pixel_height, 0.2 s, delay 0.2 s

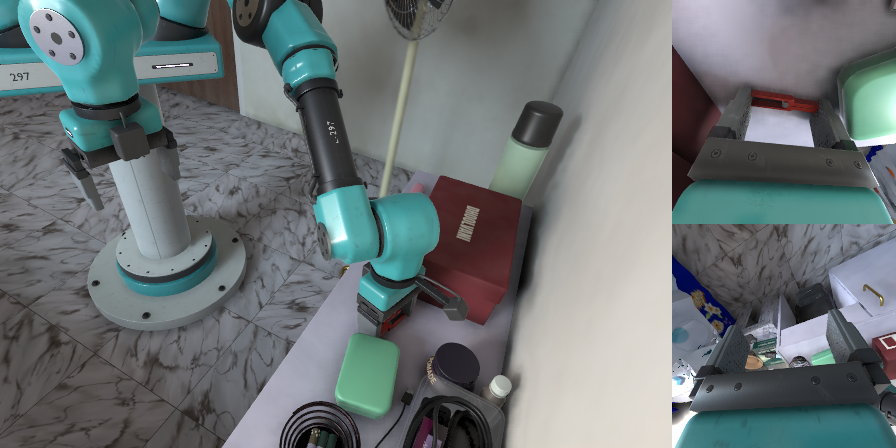R -251 306 424, 0 100 0, 68 0 73, 94. L 123 507 367, 5 100 -6, -74 0 -68, 72. Camera 521, 5 65 76, 100 -8 0

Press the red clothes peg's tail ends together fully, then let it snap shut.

R130182212502500501460 L385315017500500500499
